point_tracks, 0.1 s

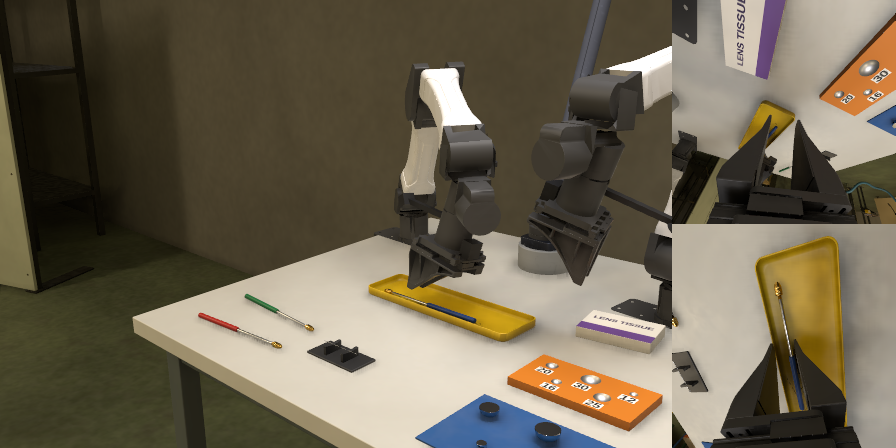R 138 98 1264, -23 92 32, 74 -4 67, 25. L 353 70 1061, -19 85 50, -53 34 -78, 30. Camera 498, -4 -96 -28
0: (435.6, 215.4, 1.226)
1: (407.2, 281.8, 1.249)
2: (424.6, 279.3, 1.279)
10: (614.0, 199.4, 1.001)
11: (577.3, 278.9, 1.041)
12: (587.0, 265.1, 1.080)

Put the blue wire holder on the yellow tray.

0: (431.0, 187.4, 1.244)
1: (403.5, 255.3, 1.251)
2: (423.9, 255.0, 1.287)
10: (614.0, 199.3, 1.001)
11: (577.3, 278.9, 1.041)
12: (587.0, 265.1, 1.080)
